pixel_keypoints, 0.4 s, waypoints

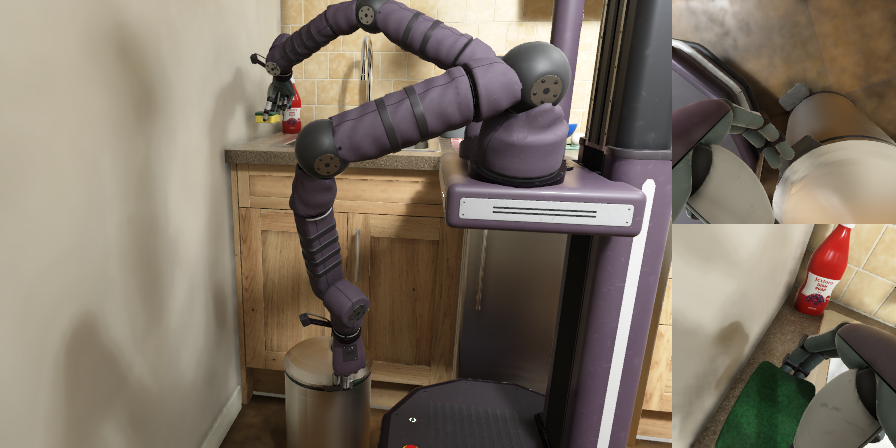R -225 -364 1679, -32 90 30, 17 -26 95, 73, tips 15 -3 140, 24 85 141, 7 84 141, -9 33 67, -22 32 60. L 1 329 1226, -9 25 96, -13 -96 24, 69, tips 15 0 140, 24 -84 141, 6 -84 140, -9 -32 70, -22 -32 62. Camera 1098, 1 -96 -27

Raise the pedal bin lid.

R449284475437337468440338462t500504500i500497500m500497499r500500501l500500501 L504709505495678505501737504t500500500i500499500m500500500r500500500l500500500
